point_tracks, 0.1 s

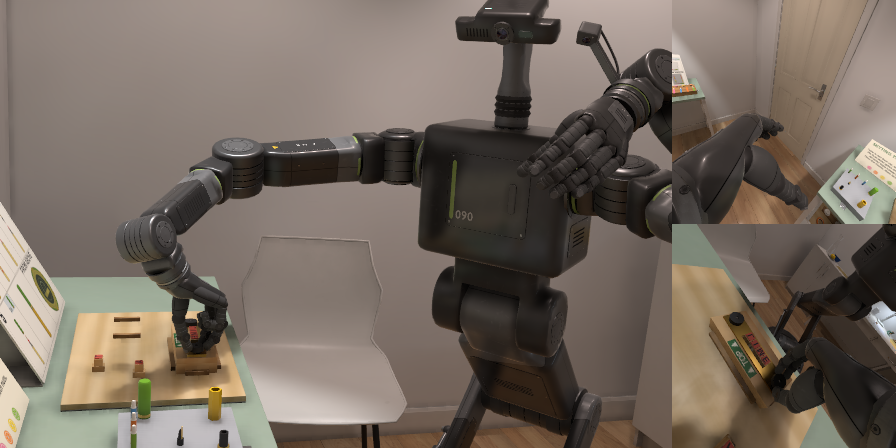R -237 201 1295, -7 98 21, 76 -8 65, 18, tips 14 30 124, 24 63 126, 6 63 125, -10 40 63, -21 39 57. L 236 -64 912, -78 61 14, 10 -10 99, 96, tips 15 12 123, 21 -106 124, 4 -106 125, -13 -107 122, -28 -104 102. Camera 1320, 7 -98 -21
0: (198.0, 273.2, 1.270)
1: (185.9, 343.2, 1.283)
2: (205.2, 339.1, 1.308)
3: (0.014, 0.030, 0.124)
4: (0.024, 0.063, 0.126)
5: (0.006, 0.063, 0.125)
6: (-0.010, 0.040, 0.063)
7: (-0.021, 0.039, 0.057)
10: (615.3, 106.2, 0.895)
11: (524.7, 168.3, 0.969)
12: (540.3, 171.3, 0.854)
13: (0.015, 0.012, 0.123)
14: (0.021, -0.106, 0.124)
15: (0.004, -0.106, 0.125)
16: (-0.013, -0.107, 0.122)
17: (-0.028, -0.104, 0.102)

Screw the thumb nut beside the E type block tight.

0: (197.5, 273.0, 1.271)
1: (188.8, 341.2, 1.293)
2: (202.3, 341.0, 1.298)
3: (0.016, 0.043, 0.121)
4: (0.023, 0.057, 0.124)
5: (0.006, 0.057, 0.123)
6: (-0.010, 0.040, 0.061)
7: (-0.020, 0.039, 0.054)
10: (615.0, 106.0, 0.896)
11: (524.5, 168.2, 0.970)
12: (540.0, 171.0, 0.855)
